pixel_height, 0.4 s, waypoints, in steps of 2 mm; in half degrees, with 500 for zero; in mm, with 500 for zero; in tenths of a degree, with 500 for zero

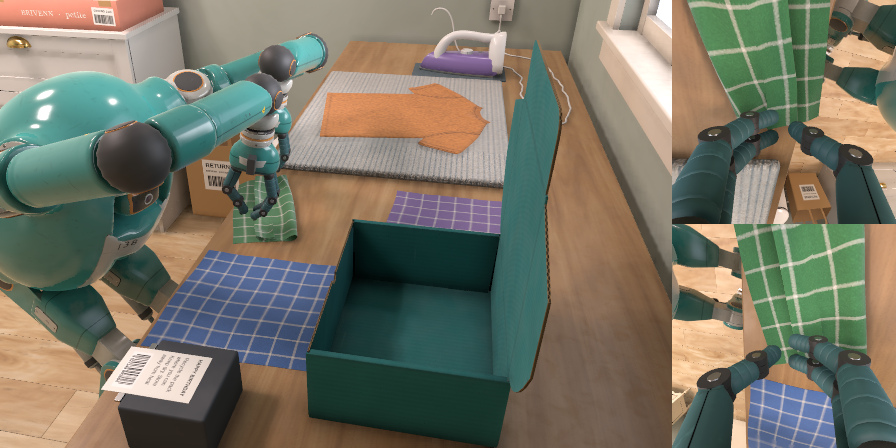R -168 570 978, -17 98 5, 98 17 -5, 7, tips 0 -11 144, 12 13 145, -12 12 145. L -161 574 1176, -18 98 5, -98 -18 6, 9, tips 0 13 144, 12 -13 146, -12 -13 146. Base. Camera 1382, 0 53 85, 100 0 0

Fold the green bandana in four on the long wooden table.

R270211401498485484508t500495502i500503501m500504501 L271170400499488490506t500504501i500497501m500498500
